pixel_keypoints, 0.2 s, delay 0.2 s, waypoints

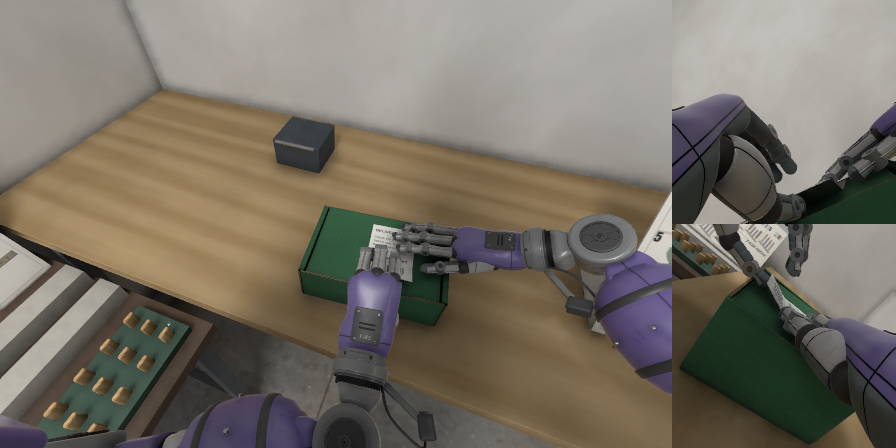R 192 87 553, -31 48 82, -89 -45 -7, 31, tips 56 104 74, 27 145 95, 5 155 100, -18 145 96. L 78 67 464, 24 -34 91, -4 93 36, 21, tips 15 -26 125, 21 -61 126, 4 -62 125, -12 -62 122. Base. Camera 506, 0 -65 -76

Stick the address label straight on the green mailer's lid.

R649531515615582509596570514t500500500i501494506m499490511r500494507 L541646483550586485552554489t501496499i500499500m500500500 B500500500
